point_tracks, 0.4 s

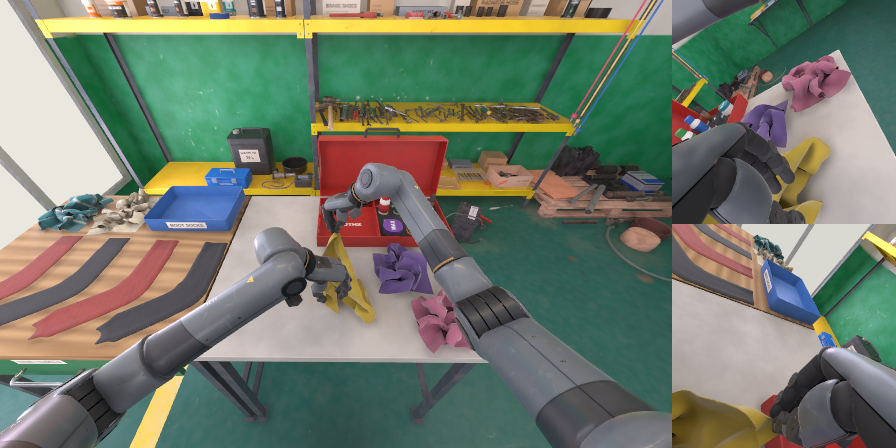R 0 13 734, 0 74 67, -81 -39 43, 0, tips 16 46 123, 24 55 125, 6 48 124, -14 42 56. L -11 176 621, 0 74 67, -92 26 -30, 28, tips 17 -25 124, 26 -69 125, 6 -69 124, -13 -40 67. Base. Head 0 42. Camera 1461, 0 -74 -67
0: (335.1, 193.9, 0.654)
1: (337.9, 228.9, 0.730)
2: (332.4, 226.2, 0.738)
3: (0.016, 0.046, 0.123)
4: (0.024, 0.055, 0.125)
5: (0.006, 0.048, 0.124)
6: (-0.014, 0.042, 0.056)
10: (330.2, 263.5, 0.540)
11: (321.7, 297.4, 0.614)
12: (339.4, 290.7, 0.628)
13: (0.017, -0.025, 0.124)
14: (0.026, -0.069, 0.125)
15: (0.006, -0.069, 0.124)
16: (-0.013, -0.040, 0.067)
base: (0.000, 0.000, 0.000)
head: (0.001, 0.734)

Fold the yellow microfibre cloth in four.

0: (335.1, 193.8, 0.654)
1: (337.9, 228.9, 0.730)
2: (332.4, 226.2, 0.738)
3: (0.021, 0.069, 0.111)
4: (0.023, 0.041, 0.119)
5: (0.006, 0.037, 0.118)
6: (-0.013, 0.042, 0.057)
10: (333.4, 268.2, 0.559)
11: (324.7, 299.9, 0.635)
12: (342.5, 294.7, 0.646)
13: (0.017, -0.025, 0.123)
14: (0.025, -0.068, 0.125)
base: (0.000, 0.000, 0.001)
head: (-0.001, 0.734)
